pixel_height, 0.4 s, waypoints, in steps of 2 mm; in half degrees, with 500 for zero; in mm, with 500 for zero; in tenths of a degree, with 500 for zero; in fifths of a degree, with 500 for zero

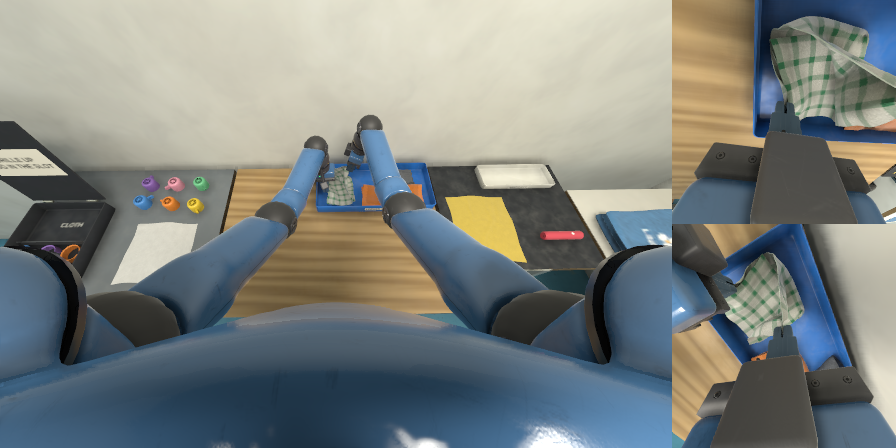R 59 701 613, -21 97 13, 27 -7 96, 2. L -42 762 557, 10 99 0, 99 -10 0, 2. Base. Head 0 63. Camera 1618, 0 89 45, 100 0 0

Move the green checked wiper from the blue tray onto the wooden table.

R338148512514473490499 L307177487523513504498 B500500500 E499499
